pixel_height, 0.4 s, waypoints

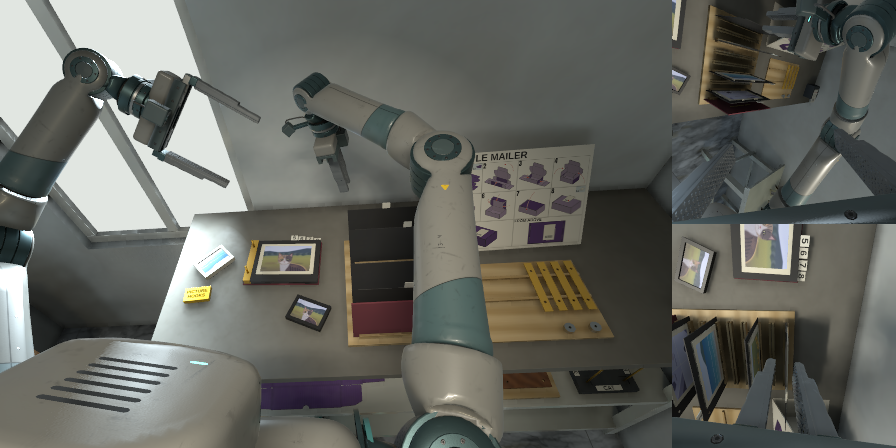R -20 637 724, 21 98 -4, 12 2 99, 23. L -211 393 554, 83 54 -15, 55 -72 42, 126. Base. Camera 907, -5 74 67, 100 6 0

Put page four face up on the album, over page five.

R366195218497484498500 L237149513500500500500 B500500500
